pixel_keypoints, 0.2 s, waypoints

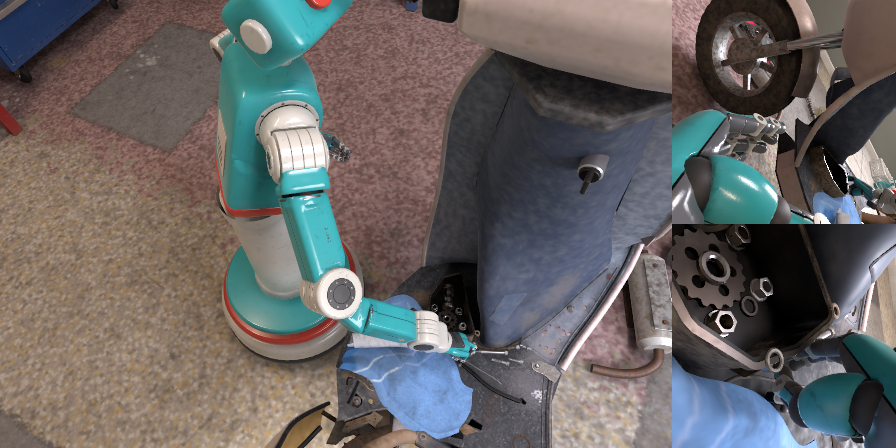R 235 264 1024, 3 67 74, 97 -20 14, 13, tips 14 44 73, 14 67 83, 3 67 83, -6 25 38, -14 25 36. L -6 -165 1160, 35 64 -68, -90 3 -43, 63, tips 10 8 81, 14 -69 82, 3 -70 83, -8 -70 80, -19 -69 68. Camera 1342, -11 -55 -83

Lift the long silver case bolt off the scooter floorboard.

R625644495607695495625688496i500500500m500500500r500500501l500500500 L480352500480391500512393500
